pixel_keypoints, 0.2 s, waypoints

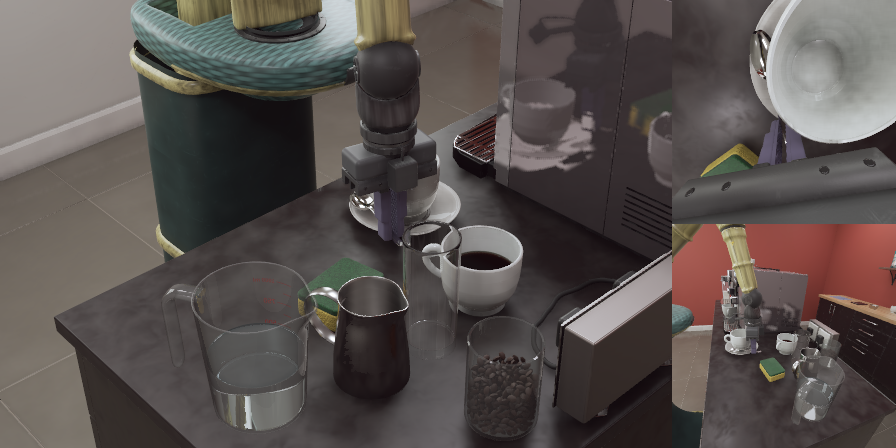R 71 5 1394, 5 85 52, 90 -27 35, 7. Camera 814, -3 -83 -56

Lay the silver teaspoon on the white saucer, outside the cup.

R552380500542509499565499501
